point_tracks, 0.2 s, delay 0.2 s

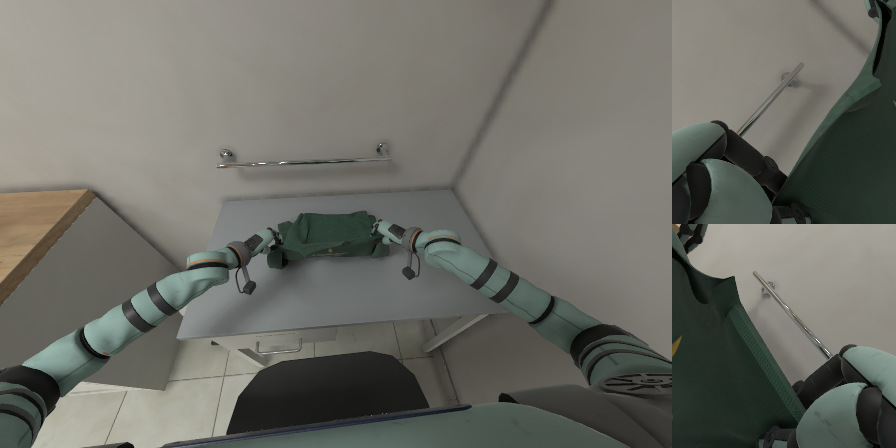R 108 39 652, -34 30 89, -62 -78 2, 0, tips 12 33 105, 18 39 105, 2 39 106. L -162 58 636, 27 24 93, -48 87 -8, 0, tips 12 -32 105, 18 -41 105, 3 -38 105. Base. Head -6 49. Camera 881, 0 -64 -77
0: (396.4, 224.6, 0.545)
1: (374.3, 239.2, 0.651)
2: (370.0, 233.8, 0.652)
3: (0.012, 0.033, 0.105)
4: (0.018, 0.039, 0.105)
5: (0.002, 0.039, 0.106)
10: (252.0, 235.8, 0.524)
11: (276.2, 246.6, 0.635)
12: (279.7, 240.4, 0.637)
13: (0.012, -0.032, 0.105)
14: (0.018, -0.041, 0.105)
15: (0.003, -0.038, 0.105)
base: (0.000, 0.000, 0.000)
head: (-0.100, 0.849)

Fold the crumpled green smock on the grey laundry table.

0: (396.6, 243.5, 0.548)
1: (375.4, 255.5, 0.655)
2: (371.1, 250.0, 0.656)
3: (0.016, 0.062, 0.090)
4: (0.014, 0.021, 0.094)
5: (0.005, 0.028, 0.099)
10: (255.2, 255.0, 0.527)
11: (277.7, 263.3, 0.638)
12: (281.2, 257.1, 0.641)
13: (0.016, -0.062, 0.089)
14: (0.015, -0.021, 0.094)
15: (0.004, -0.029, 0.099)
head: (-0.098, 0.849)
